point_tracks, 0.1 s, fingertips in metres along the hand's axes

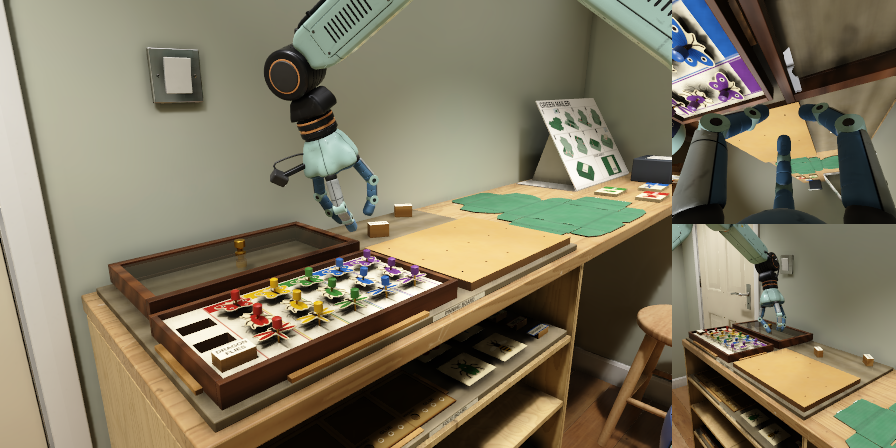R 28 -15 779, 35 85 40, 12 -46 88, 40, tips 0 -28 147, 24 14 147, -24 14 147. Base. Camera 291, -3 -96 -27
0: (326.2, 150.0, 0.731)
1: (349.6, 222.6, 0.753)
2: (352.8, 206.8, 0.805)
3 thumb: (0.000, -0.028, 0.147)
4 index: (0.024, 0.014, 0.147)
5 middle: (-0.024, 0.014, 0.147)
base: (0.000, 0.000, 0.000)

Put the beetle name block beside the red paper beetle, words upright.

0: (337.8, 147.0, 0.783)
1: (359.6, 215.0, 0.803)
2: (363.5, 200.5, 0.855)
